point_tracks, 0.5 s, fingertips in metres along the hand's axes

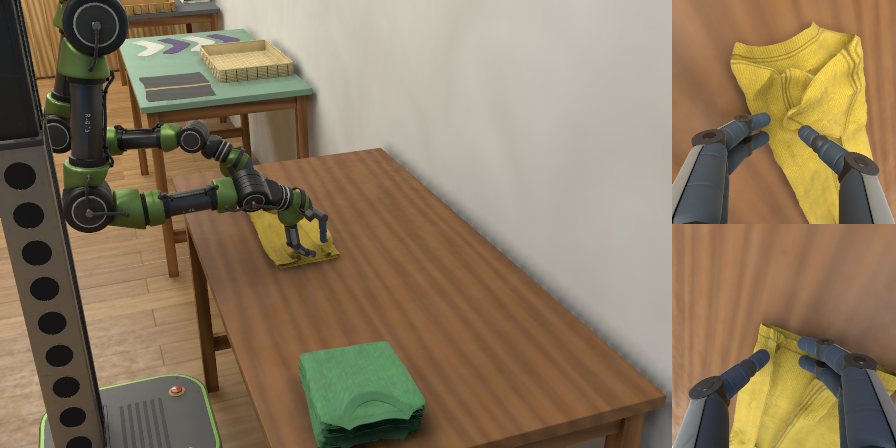R -49 49 1839, 43 75 50, -68 63 -37, 31, tips 0 -24 145, 12 23 146, -12 23 147. L -224 -69 2077, 37 78 50, 92 -22 -33, 31, tips 0 25 145, 12 -23 147, -12 -23 147. Base. Camera 876, -3 -90 -43
0: (291.9, 205.1, 1.779)
1: (321.8, 236.4, 1.849)
2: (307.4, 249.9, 1.830)
3 thumb: (0.000, -0.024, 0.145)
4 index: (0.012, 0.023, 0.146)
5 middle: (-0.012, 0.023, 0.147)
10: (233.6, 161.4, 2.017)
11: (261.1, 195.4, 2.069)
12: (244.7, 199.7, 2.085)
13 thumb: (0.000, 0.025, 0.145)
14 index: (0.012, -0.023, 0.147)
15 middle: (-0.012, -0.023, 0.147)
base: (0.000, 0.000, 0.000)

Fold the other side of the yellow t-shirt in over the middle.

0: (293.1, 196.9, 1.773)
1: (319.3, 230.5, 1.846)
2: (306.5, 243.6, 1.819)
5 middle: (-0.012, 0.024, 0.147)
10: (235.3, 154.3, 2.012)
11: (260.6, 190.6, 2.061)
12: (244.6, 193.1, 2.081)
15 middle: (-0.012, -0.023, 0.146)
